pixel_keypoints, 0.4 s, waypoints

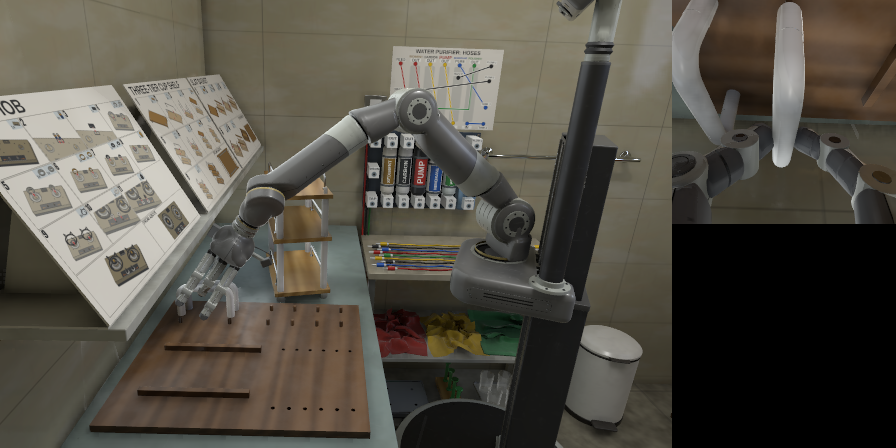R -320 152 1114, -57 77 27, 0 33 -94, 13, tips 0 -19 175, 30 112 167, 0 17 178, -30 113 166. Camera 647, 3 -94 -33

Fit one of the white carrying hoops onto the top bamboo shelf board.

R424503490399557485397562496t500513495i500487508m500478491r500487508
